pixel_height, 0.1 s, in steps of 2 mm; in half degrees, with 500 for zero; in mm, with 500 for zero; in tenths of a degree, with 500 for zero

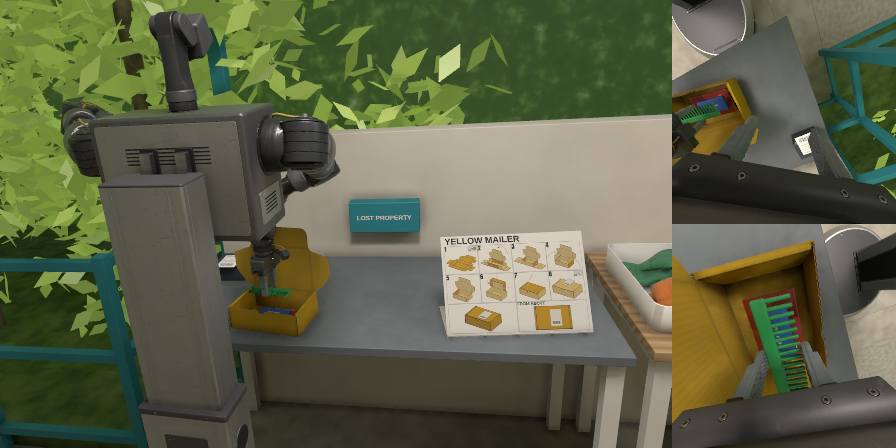R -271 721 1500, 0 100 -1, -35 -1 -94, 45. L -543 500 1576, 3 99 14, -67 -8 74, 69. Base. Camera 1624, -2 33 95, 100 8 0

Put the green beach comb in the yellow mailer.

R271300427501500500490 L180222562
